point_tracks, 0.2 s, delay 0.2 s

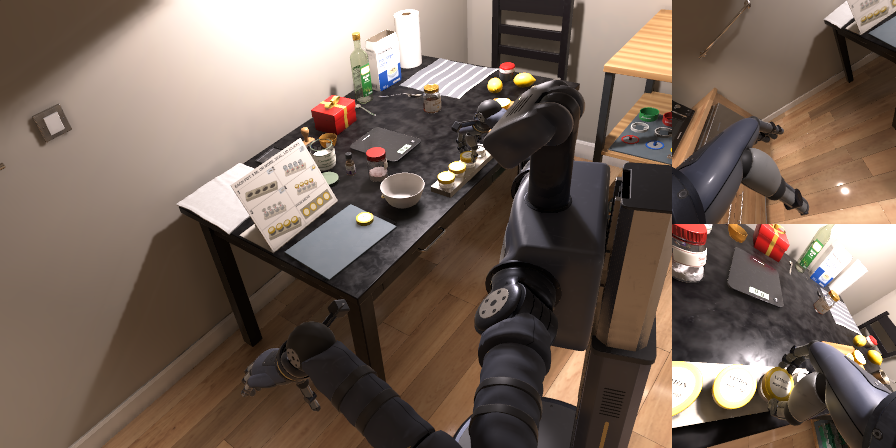R 439 -231 1919, 16 78 60, -32 -53 78, 47, tips 16 17 124, 24 79 125, 6 79 125, -10 42 56, -22 42 51. L -86 297 1026, 15 78 61, 84 23 -49, 96, tips 15 12 123, 21 -106 124, 4 -106 125, -13 -107 122, -28 -104 102. Base. Camera 1875, -15 -78 -61
0: (467.1, 120.9, 1.847)
1: (472.9, 157.8, 1.893)
2: (462.8, 148.8, 1.946)
3: (0.016, 0.017, 0.124)
4: (0.024, 0.079, 0.125)
5: (0.006, 0.079, 0.125)
6: (-0.010, 0.042, 0.056)
7: (-0.022, 0.042, 0.051)
10: (271.4, 347.6, 0.952)
11: (313.1, 403.7, 0.997)
12: (260.6, 379.5, 1.054)
13: (0.015, 0.012, 0.123)
14: (0.021, -0.106, 0.124)
15: (0.004, -0.106, 0.125)
16: (-0.013, -0.107, 0.122)
17: (-0.028, -0.104, 0.102)
base: (0.000, 0.000, 0.000)

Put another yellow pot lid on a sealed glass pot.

0: (467.6, 124.5, 1.853)
1: (471.7, 159.9, 1.907)
2: (463.8, 152.5, 1.947)
3: (0.018, 0.047, 0.116)
4: (0.022, 0.063, 0.122)
5: (0.006, 0.062, 0.121)
6: (-0.010, 0.043, 0.056)
10: (271.2, 347.6, 0.953)
11: (313.0, 403.7, 0.998)
12: (260.5, 379.5, 1.055)
